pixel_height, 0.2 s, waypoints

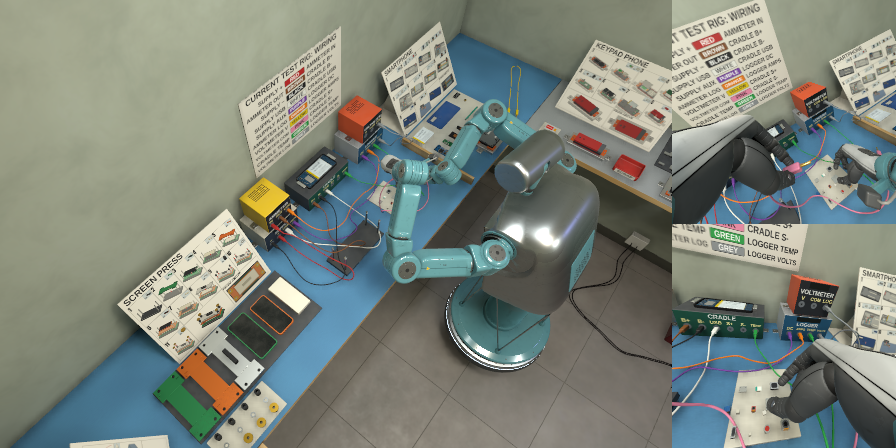R 233 1393 1033, -46 87 -19, -38 0 92, 11, tips 15 29 124, 15 65 125, 6 44 74. L 188 1176 926, 24 94 24, 71 0 -70, 0, tips 8 -35 124, 17 -54 126, 6 -46 63. Base. Camera 1474, -1 85 53, 100 1 0

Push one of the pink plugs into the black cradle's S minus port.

R399187080500500500499t500500500i500500500m500500500 L393172297500500500501t504490497i501510497m500500500 B500500500
